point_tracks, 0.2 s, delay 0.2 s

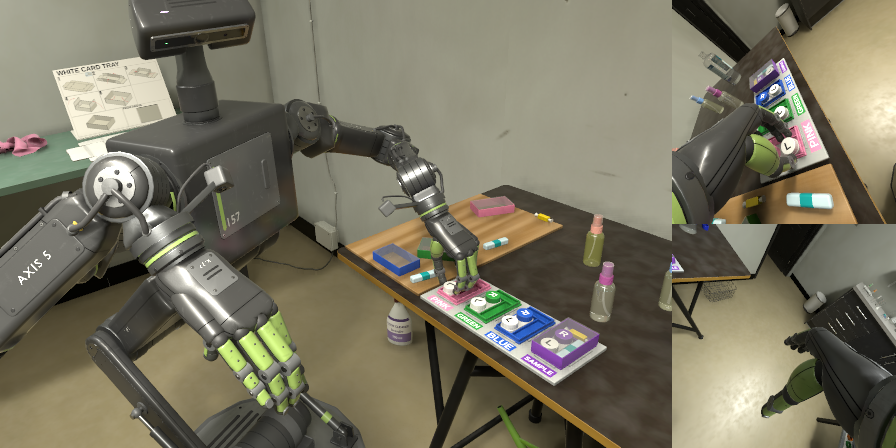R -89 151 552, 8 89 44, 84 17 -51, 96, tips 15 -12 123, 21 106 124, 4 106 125, -13 107 122, -28 104 102. L 230 118 1049, 9 89 44, -63 -29 72, 26, tips 15 -25 124, 24 -66 126, 6 -67 125, -10 -40 66, -21 -39 59. Base. Camera 620, -8 -89 -44
0: (231.4, 269.3, 0.499)
1: (210.8, 350.4, 0.582)
2: (295.3, 384.9, 0.523)
3: (0.015, -0.012, 0.123)
4: (0.021, 0.106, 0.124)
5: (0.004, 0.106, 0.125)
6: (-0.013, 0.107, 0.122)
7: (-0.028, 0.104, 0.102)
10: (451.0, 228.4, 0.996)
11: (441.4, 277.6, 1.065)
12: (459.7, 286.4, 1.032)
13: (0.015, -0.025, 0.124)
14: (0.024, -0.066, 0.126)
15: (0.006, -0.067, 0.125)
16: (-0.010, -0.040, 0.066)
17: (-0.021, -0.039, 0.059)
base: (0.000, 0.000, 0.000)

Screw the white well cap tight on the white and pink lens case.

0: (231.5, 269.0, 0.500)
1: (210.9, 350.2, 0.582)
2: (295.4, 384.6, 0.523)
10: (451.1, 228.8, 0.996)
11: (444.7, 279.6, 1.059)
12: (456.3, 285.0, 1.038)
14: (0.024, -0.064, 0.125)
15: (0.006, -0.060, 0.125)
17: (-0.021, -0.039, 0.060)
